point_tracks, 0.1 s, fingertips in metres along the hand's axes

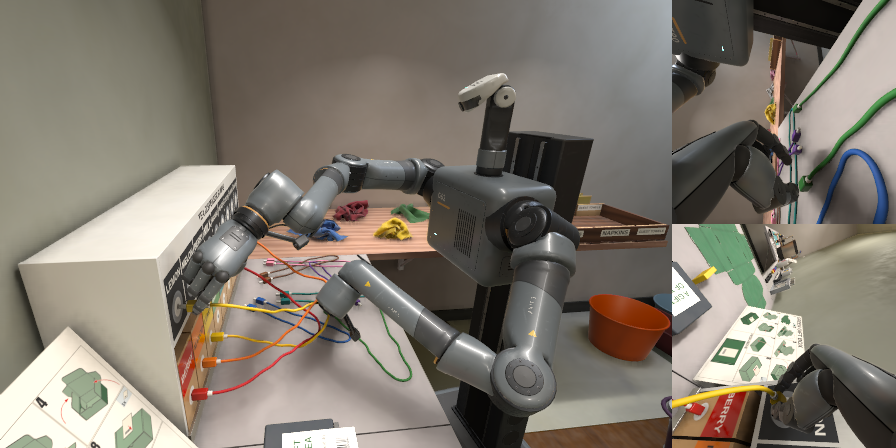R -222 125 575, -60 77 22, -12 18 -98, 3, tips 16 32 123, 24 58 125, 6 45 64, -14 42 56. L 0 215 950, -42 48 77, -66 41 -62, 13, tips 17 -26 124, 25 -67 125, 6 -44 75, -13 -40 67. Base. Camera 567, 1 -94 -33
0: (238.3, 243.8, 0.549)
1: (202.2, 297.0, 0.587)
2: (195.1, 302.5, 0.564)
3 thumb: (0.016, 0.032, 0.123)
4 index: (0.024, 0.058, 0.125)
5 middle: (0.006, 0.045, 0.064)
6 ring: (-0.014, 0.042, 0.056)
10: (355.9, 288.1, 0.858)
11: (330.9, 306.4, 0.940)
12: (339.0, 299.6, 0.961)
13 thumb: (0.017, -0.026, 0.124)
14 index: (0.025, -0.067, 0.125)
15 middle: (0.006, -0.044, 0.075)
16 ring: (-0.013, -0.040, 0.067)
base: (0.000, 0.000, 0.000)

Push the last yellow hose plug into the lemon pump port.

0: (233.7, 243.9, 0.549)
1: (197.3, 297.3, 0.585)
2: (191.0, 302.1, 0.565)
3 thumb: (0.018, 0.041, 0.122)
4 index: (0.023, 0.050, 0.122)
6 ring: (-0.013, 0.043, 0.056)
10: (355.9, 288.1, 0.858)
11: (330.9, 306.4, 0.940)
12: (339.0, 299.7, 0.961)
13 thumb: (0.016, -0.025, 0.123)
15 middle: (0.006, -0.044, 0.074)
